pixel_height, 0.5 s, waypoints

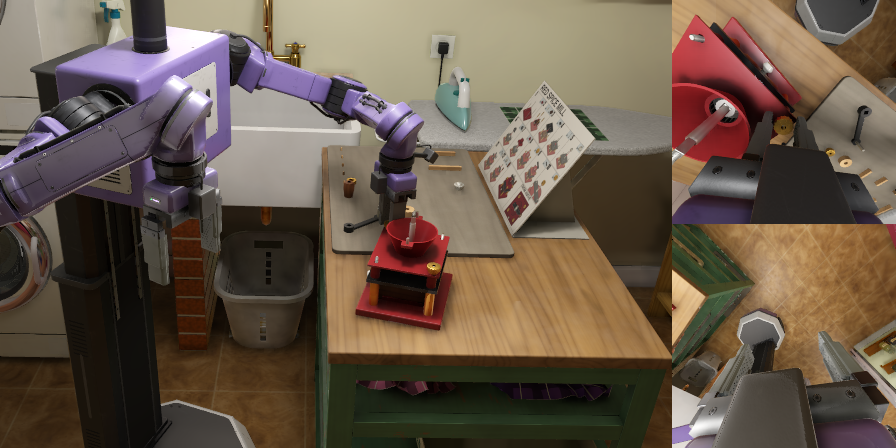R -183 542 883, 0 100 0, -53 0 -85, 94. L 144 722 1339, 0 100 0, -40 0 92, 32. Base. Camera 851, 2 48 88, 100 -4 0

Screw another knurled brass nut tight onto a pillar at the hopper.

R185256309 L394220129500500500495 B500500500
